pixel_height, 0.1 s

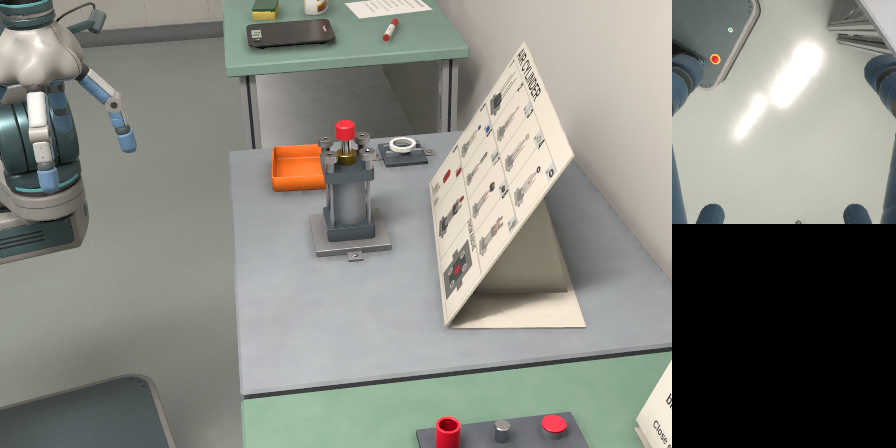R -364 474 1016, 0 100 -1, 16 -1 -99, 153, tips 0 -86 157, 86 0 158, 0 86 158, -86 0 158. Base. Camera 767, -2 51 86, 100 4 0

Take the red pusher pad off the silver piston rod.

R095134294501480500488t500506500i494500500m500493500r507500500 B500500500
